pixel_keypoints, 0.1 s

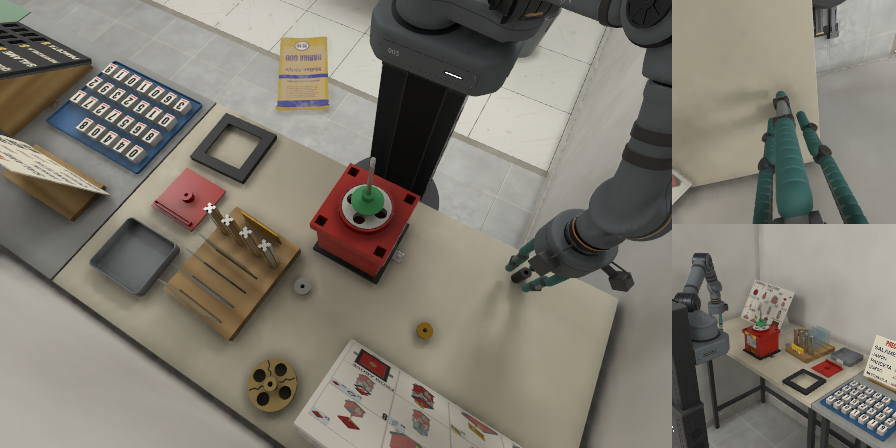R 385 100 734, 1 41 91, 0 -91 41, 41. Base. Camera 754, -1 -41 -91

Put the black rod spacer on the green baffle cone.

R719543500688579511686564489
